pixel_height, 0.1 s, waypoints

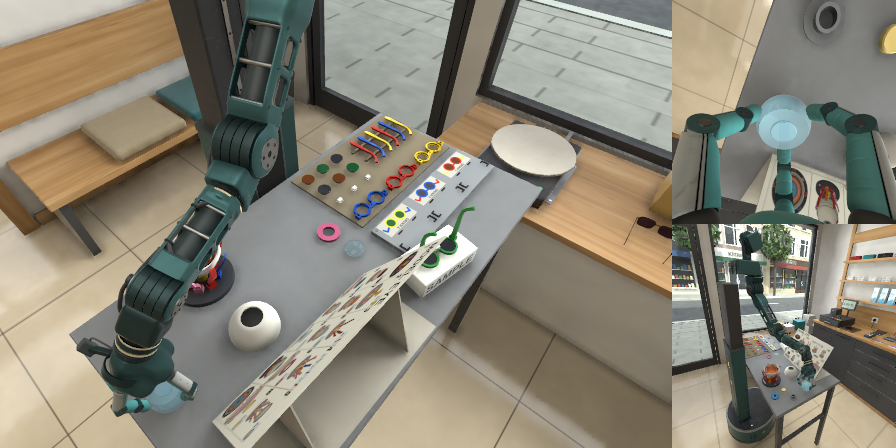R -292 710 237, 0 100 0, 69 0 72, 58, tips 0 -37 152, 32 18 152, -32 19 152. Base. Camera 759, 1 75 66, 100 -1 0

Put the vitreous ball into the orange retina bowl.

R161385061500501500485t500508498i488493496m510494497 B500500500
